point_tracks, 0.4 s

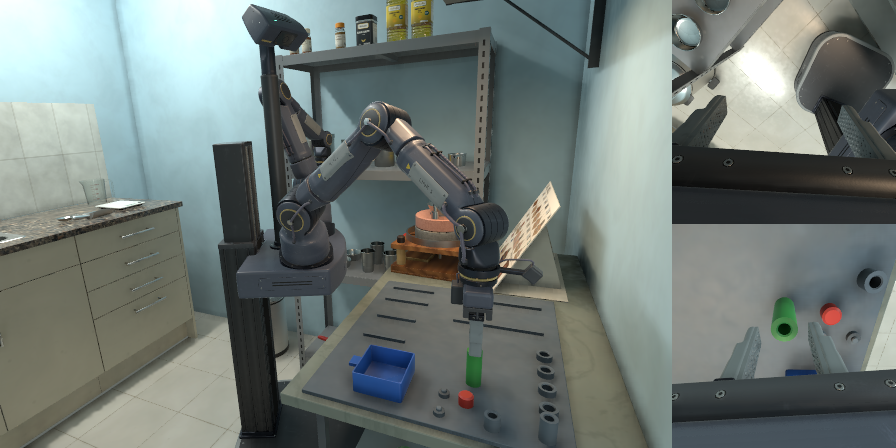R 257 217 728, 5 97 25, -32 25 -91, 46. L -47 -133 1678, 5 97 25, 29 23 -93, 110. Base. Camera 503, -5 -97 -25
0: (477.1, 279.8, 0.698)
1: (474.1, 331.1, 0.758)
2: (474.3, 350.0, 0.697)
10: (322.3, 163.6, 1.648)
11: (328.2, 194.3, 1.618)
12: (320.1, 189.6, 1.738)
base: (0.000, 0.000, 0.000)

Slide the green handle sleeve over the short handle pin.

0: (476.9, 299.2, 0.707)
1: (474.0, 348.5, 0.767)
2: (474.0, 368.5, 0.706)
10: (322.3, 163.6, 1.647)
11: (328.2, 194.3, 1.617)
12: (320.1, 189.6, 1.738)
